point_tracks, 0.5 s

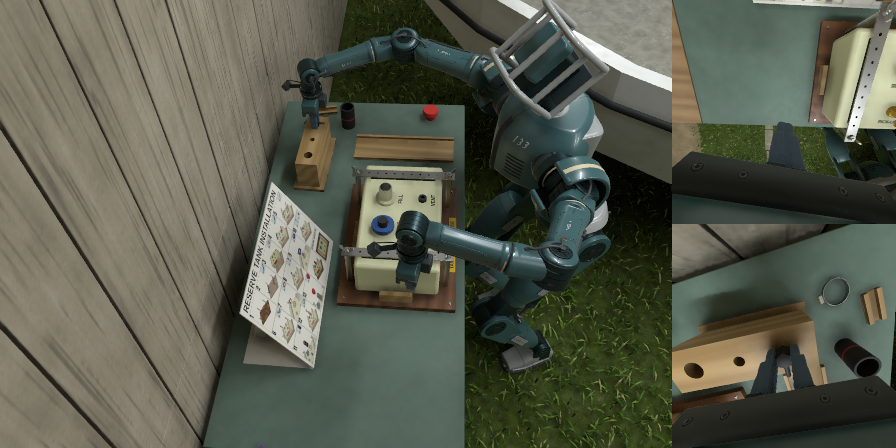R -67 -331 2157, 8 62 78, 16 -78 61, 18. L 177 139 1546, 8 62 78, 31 -76 58, 0. Base. Camera 1593, -8 -62 -78
0: (310.5, 93.1, 2.063)
1: (313.3, 125.7, 2.145)
2: (315.4, 117.6, 2.168)
10: (411.0, 252.5, 1.453)
11: (411.5, 279.1, 1.552)
12: (409.5, 286.1, 1.541)
base: (0.000, 0.000, 0.000)

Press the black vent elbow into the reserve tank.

0: (311.0, 84.6, 2.029)
1: (314.4, 116.1, 2.116)
2: (315.5, 111.8, 2.129)
10: (411.0, 252.6, 1.453)
11: (411.5, 279.3, 1.552)
12: (409.4, 286.2, 1.541)
